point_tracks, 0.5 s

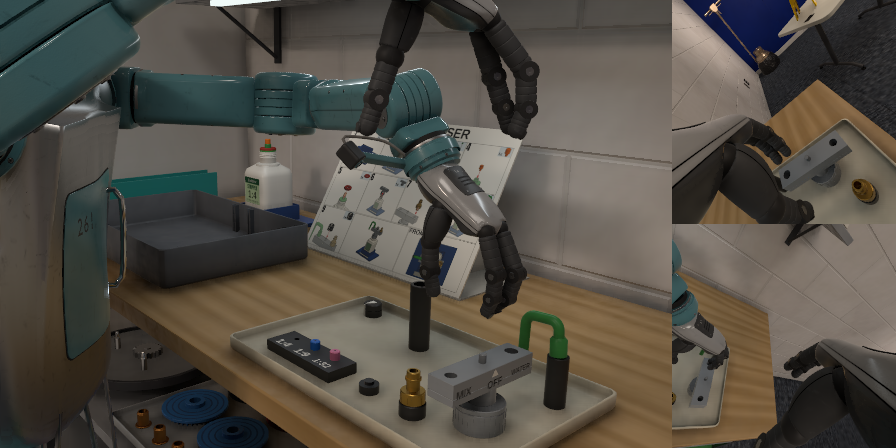R 84 -83 548, -1 97 23, 100 -2 9, 96, tips 15 -12 123, 21 106 124, 4 106 125. L 136 75 736, -2 97 24, -72 -18 67, 58, tips 16 -10 124, 24 -83 126, 6 -83 125. Base. Camera 381, 1 -97 -23
0: (446.5, -40.1, 0.521)
1: (367.9, 119.6, 0.543)
2: (510.5, 119.3, 0.554)
3: (0.015, -0.012, 0.123)
4: (0.021, 0.106, 0.124)
5: (0.004, 0.106, 0.125)
10: (469.0, 182.7, 0.707)
11: (432.0, 284.2, 0.762)
12: (493.6, 302.5, 0.709)
13: (0.016, -0.010, 0.124)
14: (0.024, -0.083, 0.126)
15: (0.006, -0.083, 0.125)
base: (0.000, 0.000, 0.000)

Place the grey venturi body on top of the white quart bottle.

0: (446.1, -39.8, 0.520)
1: (367.5, 119.9, 0.543)
2: (510.1, 119.6, 0.554)
10: (490.0, 197.9, 0.671)
11: (453.7, 303.2, 0.728)
12: (514.6, 325.3, 0.668)
13: (0.015, -0.010, 0.124)
